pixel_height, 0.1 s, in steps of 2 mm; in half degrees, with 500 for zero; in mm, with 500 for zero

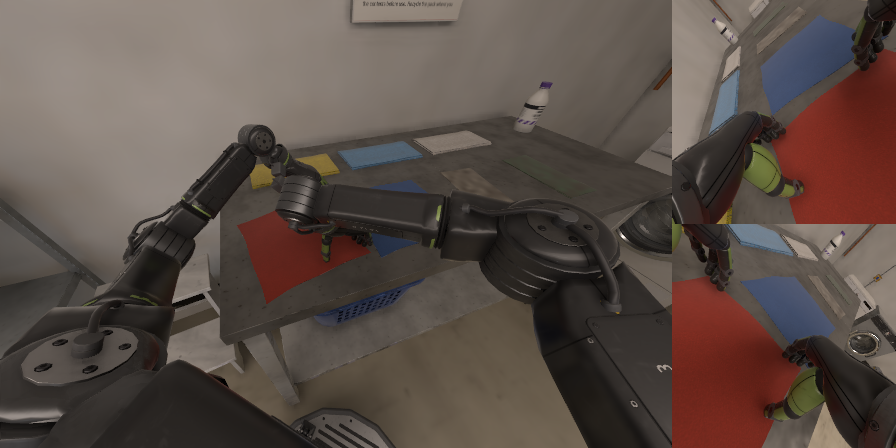R 15 412 359, 0 100 -1, 75 1 66, 78, tips 15 1 125, 21 93 125, 4 93 125, -12 94 122, -28 95 107. L -78 415 534, -1 100 0, -91 -1 -42, 78, tips 15 -1 124, 21 -93 126, 4 -93 125, -12 -94 122, -27 -91 108. Camera 1294, 0 69 73, 100 0 0

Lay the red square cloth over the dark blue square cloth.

R342248437500500500501t500500500i500500500m500500500r500500500l500500500 L308203436500500500501t500500500i500500500m500500500r500500500l499496498
